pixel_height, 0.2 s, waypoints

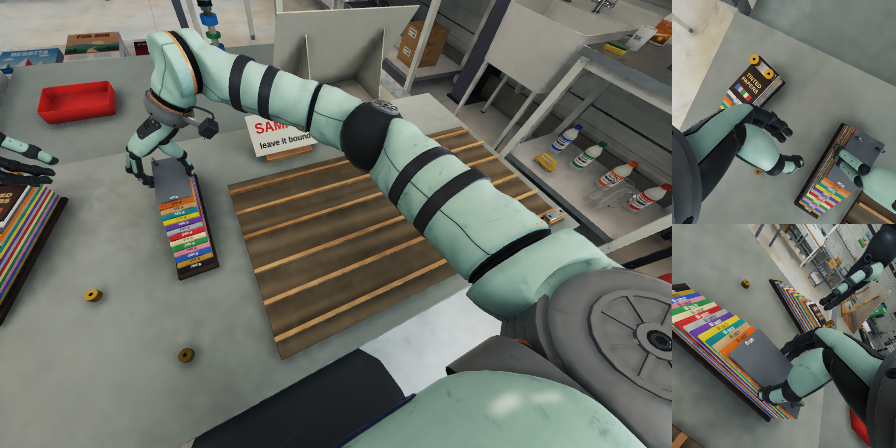R -281 359 323, -1 100 2, -89 0 -46, 54, tips 15 6 105, 18 72 106, 4 72 106. L -391 281 254, 69 69 21, 70 -72 5, 30, tips 13 -18 104, 20 -60 106, 5 -61 105. Base. Head -26 46. Camera 429, 8 84 54, 100 -9 0

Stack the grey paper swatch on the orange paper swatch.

R168175069500500500499t501499500 L042166147500500500501t500501500i500500500m500500500 B500500500
